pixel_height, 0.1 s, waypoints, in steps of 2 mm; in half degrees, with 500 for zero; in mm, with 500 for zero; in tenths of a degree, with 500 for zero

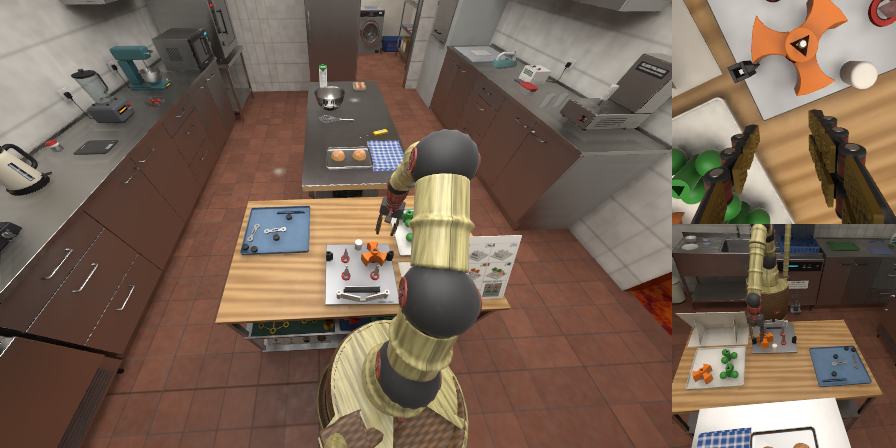R 227 815 617, 0 100 0, -94 0 33, 50. Base. Camera 1792, 0 78 63, 100 0 0

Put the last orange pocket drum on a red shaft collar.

R393219488500500500500 B500500500
